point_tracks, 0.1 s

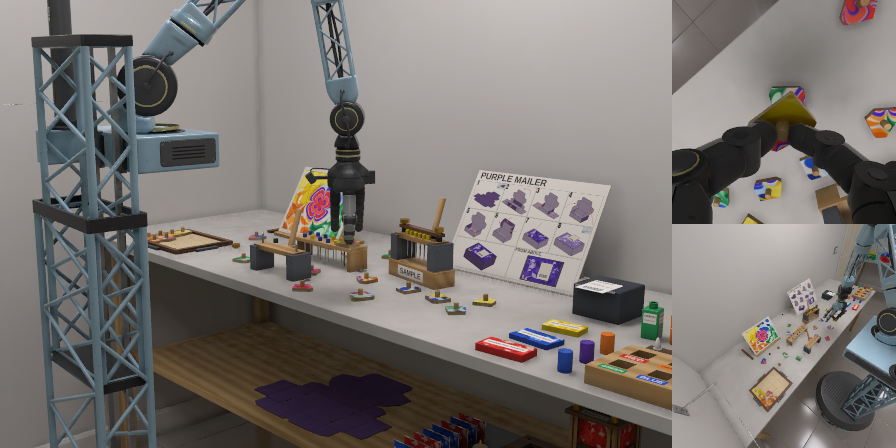R 31 22 2075, 1 98 19, -3 -19 98, 7, tips 0 -18 176, 30 99 174, 0 12 178, -30 100 175. Camera 583, 0 -98 -19
0: (347.2, 182.9, 2.053)
1: (347.9, 233.0, 2.062)
2: (347.4, 230.8, 2.088)
3: (0.000, -0.018, 0.176)
4: (0.030, 0.099, 0.174)
5: (0.000, 0.012, 0.178)
6: (-0.030, 0.100, 0.175)

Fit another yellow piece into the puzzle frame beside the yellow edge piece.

0: (330.2, 172.0, 2.102)
1: (330.1, 220.6, 2.116)
2: (330.7, 219.1, 2.135)
3: (0.000, -0.011, 0.173)
4: (0.030, 0.095, 0.176)
5: (0.000, 0.002, 0.174)
6: (-0.030, 0.097, 0.176)
